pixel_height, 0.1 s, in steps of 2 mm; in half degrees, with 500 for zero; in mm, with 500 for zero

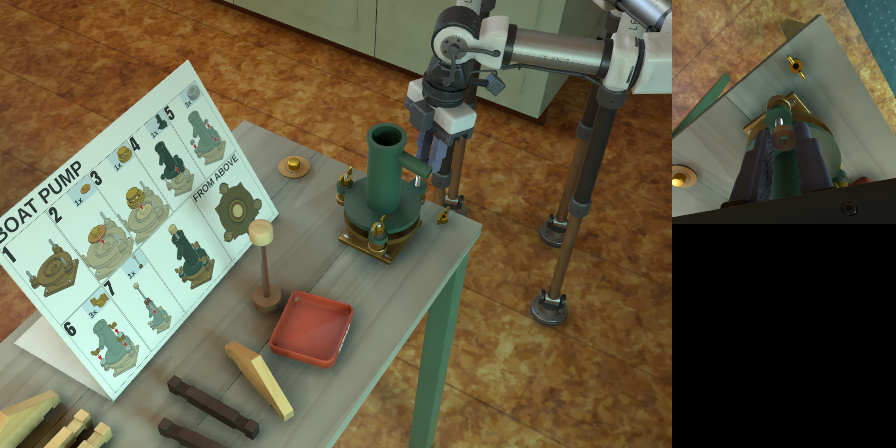R 150 897 961, -10 99 -7, 53 -1 -85, 19. Camera 1787, 0 74 68, 100 0 0

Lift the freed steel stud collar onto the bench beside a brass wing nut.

R446177433500500500481
